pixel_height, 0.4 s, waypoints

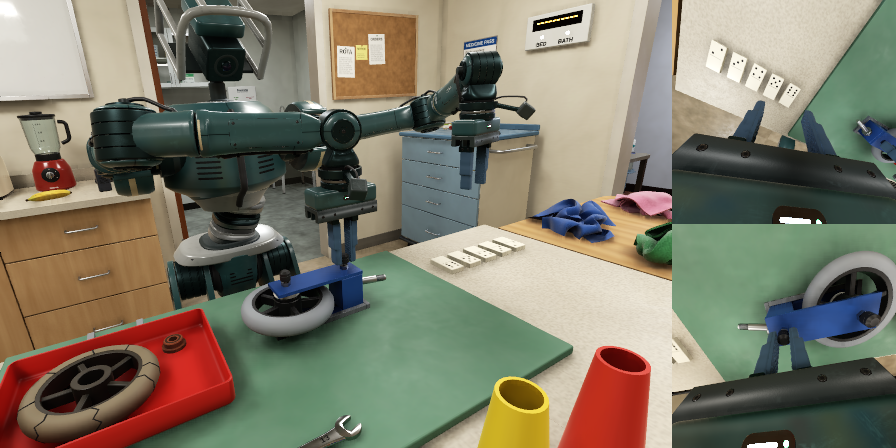R 1 250 585, 0 100 0, -87 0 -49, 16. L 271 165 741, 1 100 -1, -70 0 -71, 53. Base. Camera 360, -1 31 95, 100 5 0

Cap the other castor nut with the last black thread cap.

R343259100500500500484 L473180194 B500500500
